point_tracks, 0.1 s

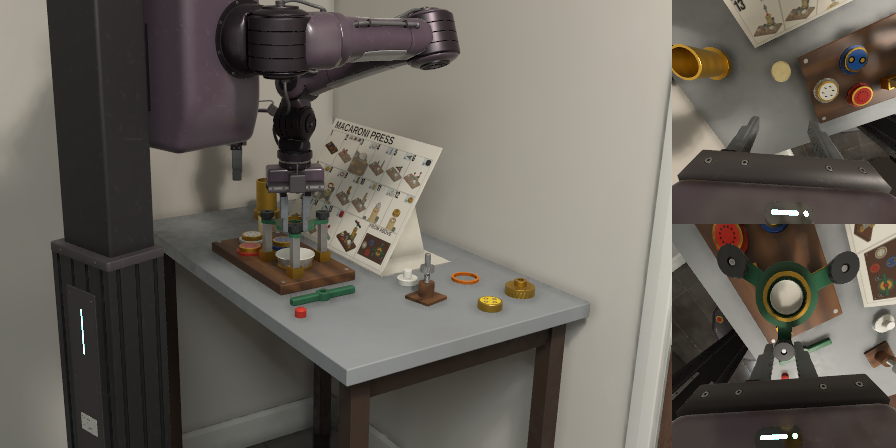R -82 2 1717, -1 96 29, 98 -4 18, 29. L -233 -124 2025, -2 96 29, 9 29 -95, 70. Base. Camera 630, 2 -96 -29
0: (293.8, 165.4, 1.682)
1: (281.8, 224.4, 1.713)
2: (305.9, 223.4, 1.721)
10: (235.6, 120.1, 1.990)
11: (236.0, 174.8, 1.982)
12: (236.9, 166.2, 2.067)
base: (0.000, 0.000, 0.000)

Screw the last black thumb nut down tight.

0: (293.9, 165.5, 1.683)
1: (278.0, 223.8, 1.717)
2: (309.8, 224.1, 1.718)
10: (235.7, 120.3, 1.991)
11: (236.0, 175.1, 1.982)
12: (237.0, 166.5, 2.068)
